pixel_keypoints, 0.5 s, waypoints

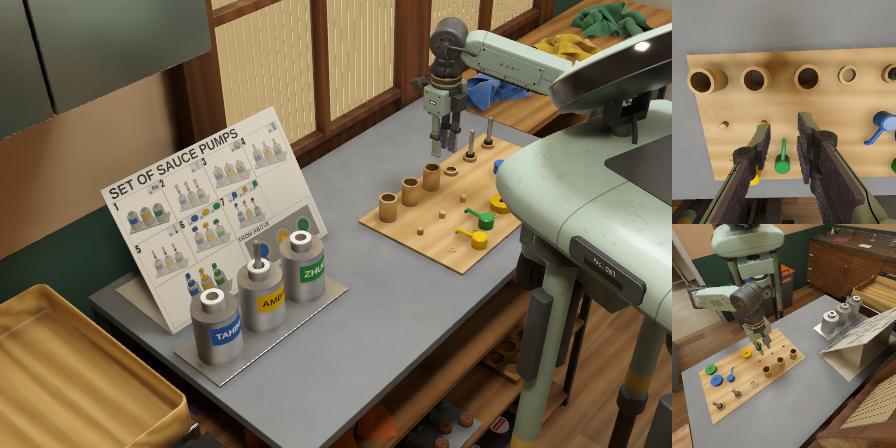R 231 -171 1695, 3 81 59, 70 -44 57, 28. Base. Camera 1042, -3 -80 -60

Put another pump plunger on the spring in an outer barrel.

R640271593629345592643335589 B500500500
